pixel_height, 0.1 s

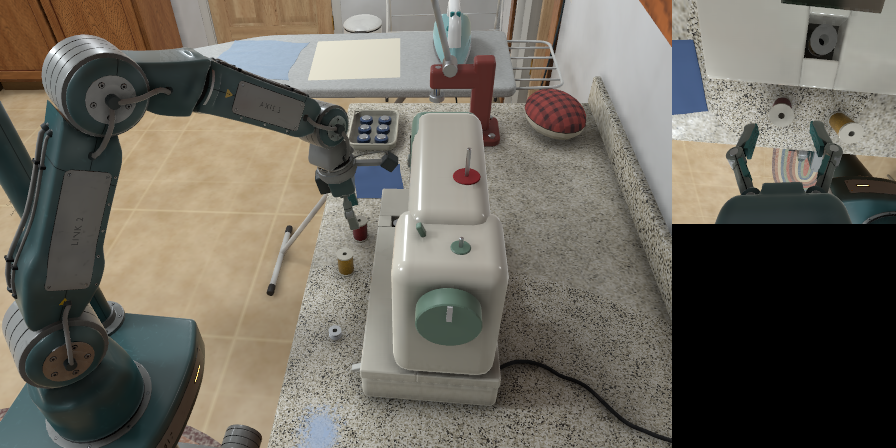R -21 672 788, 21 98 0, 0 0 -100, 56. Camera 736, -5 66 75, 100 8 0

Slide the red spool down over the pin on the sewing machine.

R353212064500500500500
